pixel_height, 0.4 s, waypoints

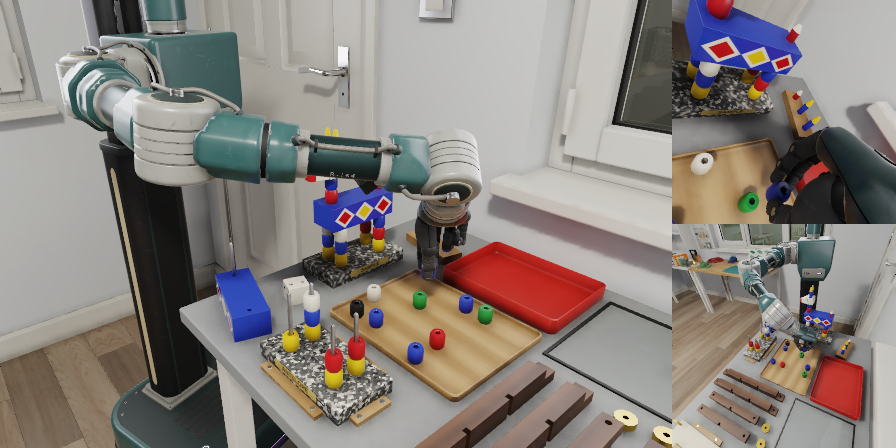R 137 383 683, 1 100 1, 17 -1 99, 13, tips 16 33 124, 24 61 125, 6 61 125, -10 40 60, -21 40 54. Camera 457, 0 41 91, 100 1 0

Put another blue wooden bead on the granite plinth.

R399267117500505500487t501511497i499494498m500494497r500501497l500500499
